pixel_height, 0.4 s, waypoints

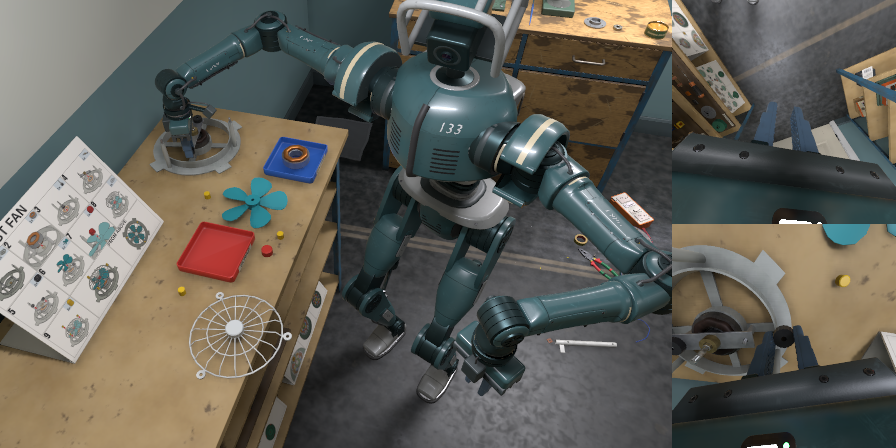R -422 976 1139, 0 100 -1, 13 0 -99, 25. L 237 916 426, 0 100 0, 59 0 -81, 20. Base. Camera 1065, -1 75 66, 100 2 0

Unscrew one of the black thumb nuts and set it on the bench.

R196187054500500500475 L477381149 B500500500
